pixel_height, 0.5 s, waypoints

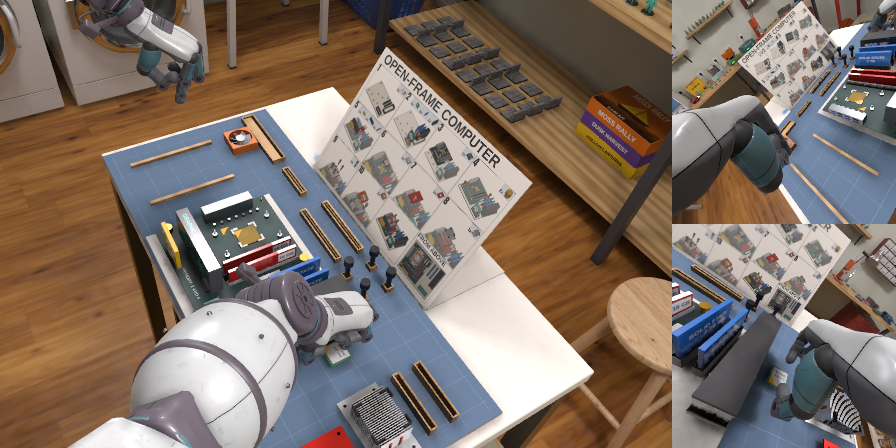R 71 879 512, 3 100 0, 86 -2 50, 24, tips 24 27 133, 25 89 135, 8 54 93. L -246 743 972, 0 100 0, -100 0 -9, 0, tips 30 -54 100, 26 -60 154, 8 -54 93. Camera 926, 6 75 66, 100 -8 0

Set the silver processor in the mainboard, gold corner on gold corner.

R337353018500500501501t500500501i500500500m500500500 L178093183t501500501i500500500m500500501
